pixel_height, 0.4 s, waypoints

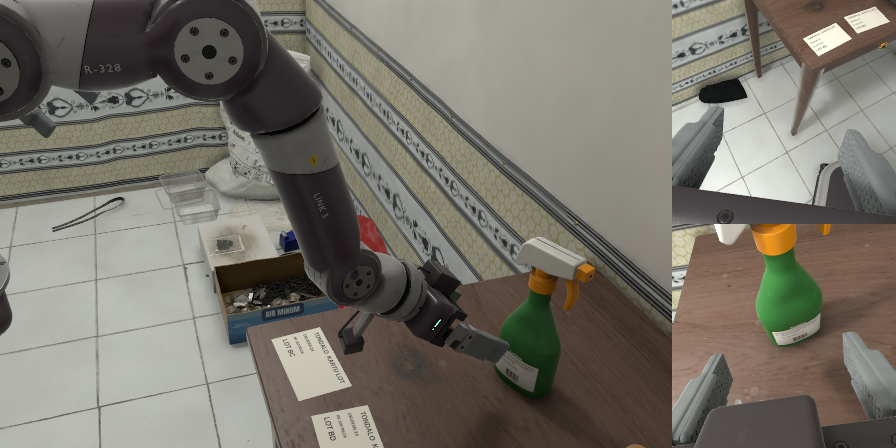R 170 553 632, 72 62 32, 40 0 -92, 94. L -388 395 915, 72 67 -19, -33 9 -94, 94. Camera 681, 0 54 84, 100 -1 0

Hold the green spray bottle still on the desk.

R477325121500500500500 L067108285500500500500
